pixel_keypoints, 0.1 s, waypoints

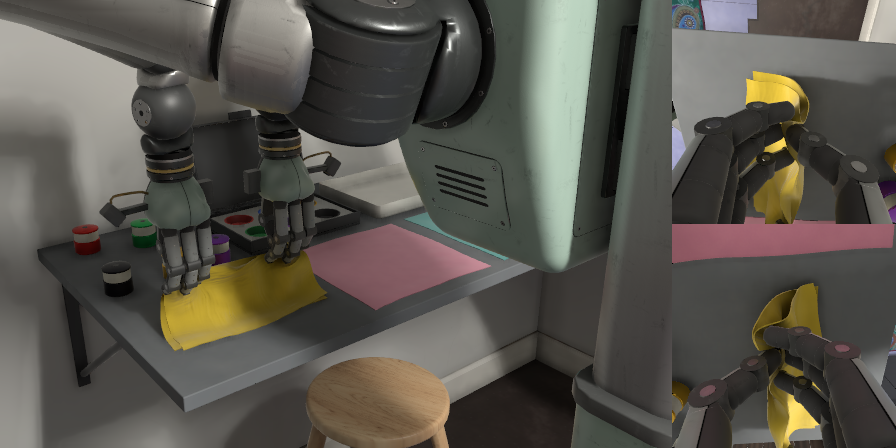R -76 39 1035, 1 94 35, 60 28 -75, 0, tips 0 -11 145, 23 -6 141, 0 6 148, -23 -4 144. L -206 76 942, 2 93 36, -60 -28 75, 0, tips 0 11 145, 23 -1 142, 0 -7 148, -23 4 144. Base. Camera 479, -1 -94 -35

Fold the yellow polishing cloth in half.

R442425508442538505448542508t500523488i500500500m500483492r500493496 L335460507341582506348589506t500477486i500501500m500518492r500506497 B500500500
